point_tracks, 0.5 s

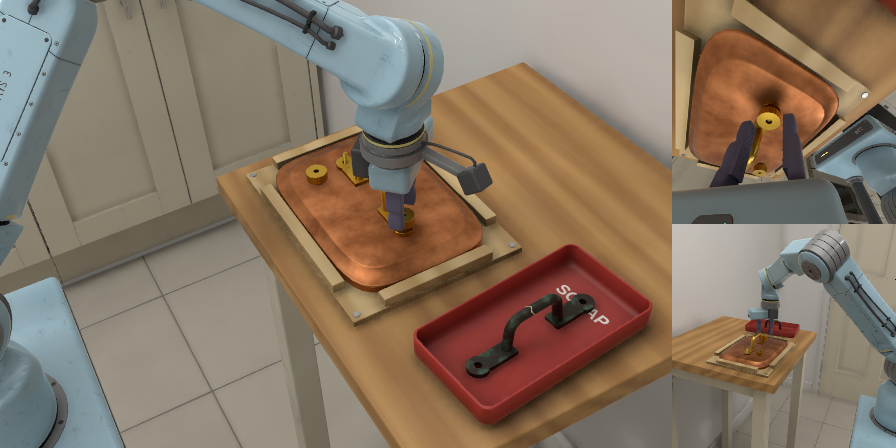R 68 -9 971, 8 74 66, -34 65 -68, 33. Camera 709, -8 -74 -67
0: (392.4, 125.3, 0.891)
1: (403.7, 199.4, 0.989)
2: (389.7, 230.7, 0.953)

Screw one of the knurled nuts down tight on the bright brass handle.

0: (402.9, 115.1, 0.885)
1: (394.7, 192.4, 0.983)
2: (417.8, 220.2, 0.946)
